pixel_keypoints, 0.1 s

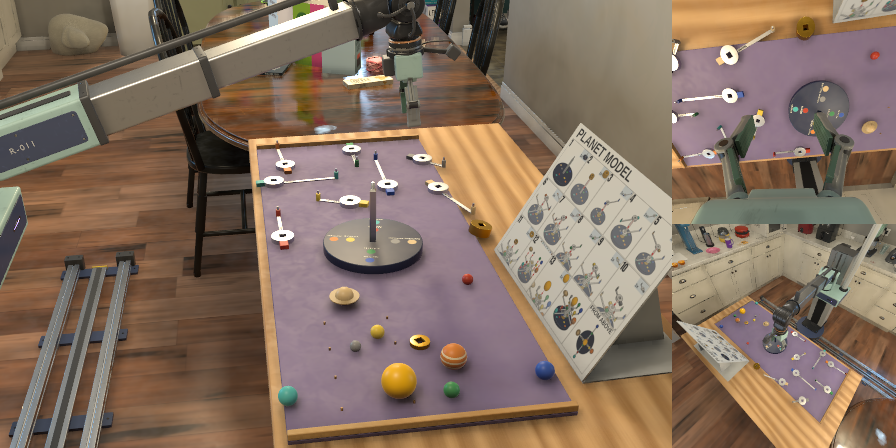R 150 -218 1632, 11 88 45, 7 45 -89, 75. Camera 819, -2 -88 -47

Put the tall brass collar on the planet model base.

R585292509592366502596386510
